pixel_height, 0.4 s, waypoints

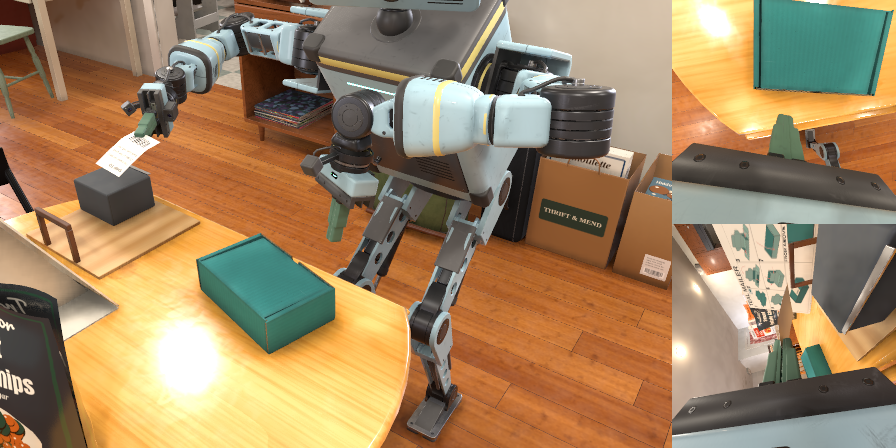R -410 520 1207, -10 17 -98, 1 99 17, 0. L -4 559 880, -19 98 -11, -50 0 87, 0. Base. Camera 690, 0 52 85, 100 0 0

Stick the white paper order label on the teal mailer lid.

R172162167497509500499 L320255135498542518501 B500500500
